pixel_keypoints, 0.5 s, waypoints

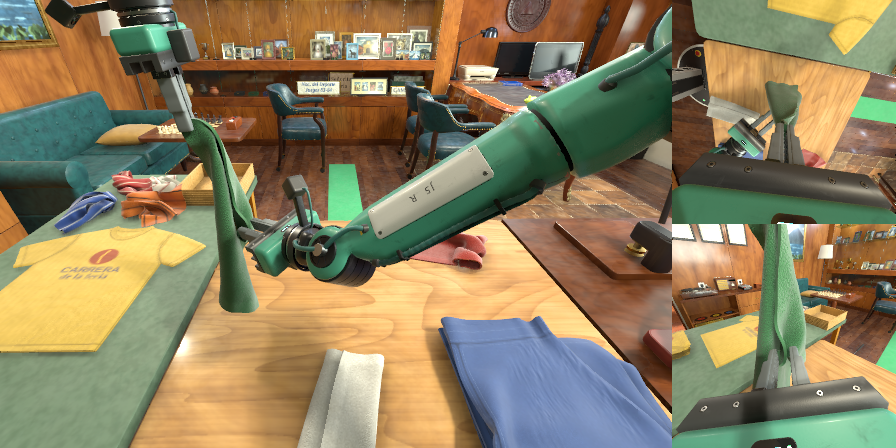R -146 9 534, -74 -17 65, 62 -55 56, 17. L -222 -151 457, 10 82 57, -1 -57 82, 3. Base. Head 0 32. Camera 1325, 0 -85 -53

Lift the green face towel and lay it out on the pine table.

R456524517 L315205501353344497348350505 B500501500
